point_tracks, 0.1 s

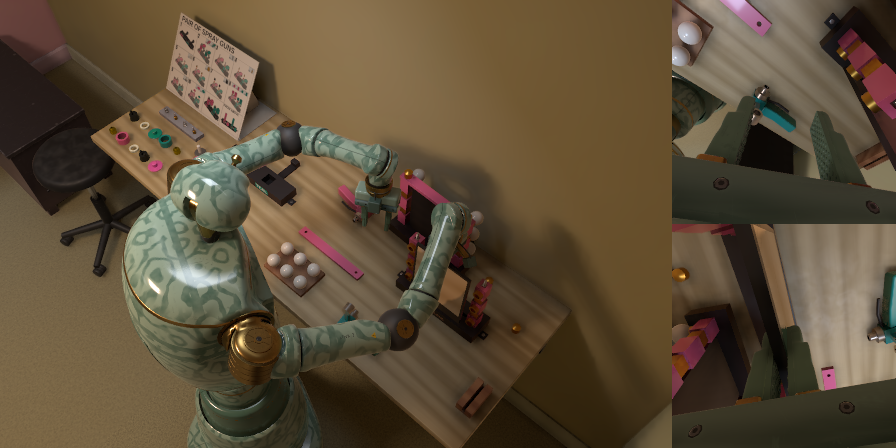R 274 112 1627, 4 59 81, -70 59 -40, 7. L 107 -1 1680, -1 72 70, 96 21 -20, 49. Base. Camera 1641, -3 -59 -81
0: (446.1, 239.8, 1.530)
1: (444.5, 262.9, 1.633)
2: (437.8, 269.5, 1.622)
10: (377.5, 188.6, 1.596)
11: (387.6, 225.2, 1.673)
12: (362.5, 219.8, 1.687)
base: (0.000, 0.000, 0.000)

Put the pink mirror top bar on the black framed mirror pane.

0: (451.9, 234.2, 1.548)
1: (449.1, 258.3, 1.648)
2: (444.4, 263.1, 1.640)
10: (363.0, 187.2, 1.628)
11: (374.5, 224.0, 1.702)
12: (349.0, 221.6, 1.709)
